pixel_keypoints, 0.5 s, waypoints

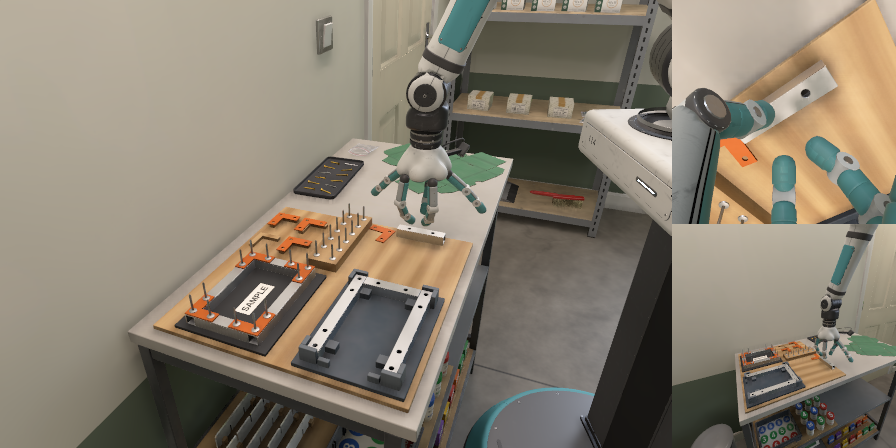R 174 -21 1010, 3 87 49, -41 46 -79, 32, tips 0 -24 147, 112 -37 129, 14 19 146, -14 20 147, -113 -37 129. Base. Camera 560, -3 -87 -50

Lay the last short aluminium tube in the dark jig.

R586431524586500524579520521t500500500i500500500m500500500r500501499l500500500 B500500500
